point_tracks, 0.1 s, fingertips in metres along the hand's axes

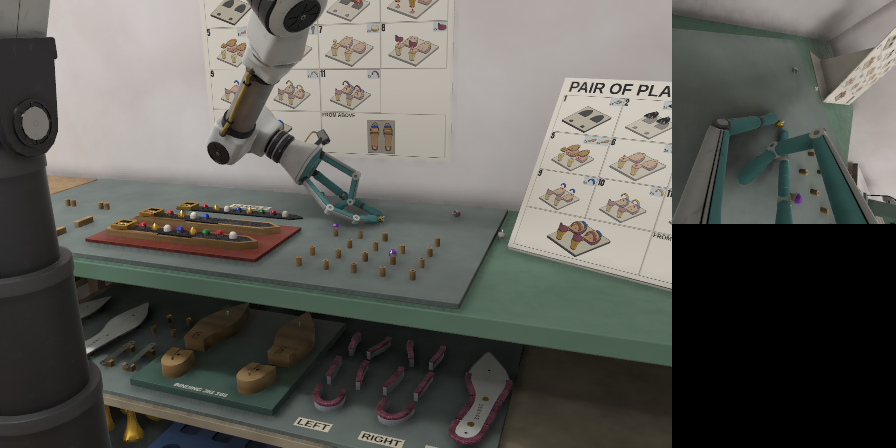R 76 -22 1171, 82 56 -8, 0 -14 -99, 39, tips 0 -17 200, -38 -22 123, -15 9 200. Base. Camera 361, -3 -95 -30
0: (322.6, 174.9, 1.181)
1: (375.0, 213.3, 1.201)
2: (377.0, 208.3, 1.142)
3 thumb: (0.000, -0.017, 0.200)
4 index: (-0.038, -0.022, 0.123)
5 middle: (-0.015, 0.009, 0.200)
base: (0.000, 0.000, 0.000)

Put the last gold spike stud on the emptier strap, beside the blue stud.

0: (325.5, 177.4, 1.181)
1: (378.1, 215.4, 1.200)
2: (380.2, 210.5, 1.142)
5 middle: (-0.014, 0.009, 0.200)
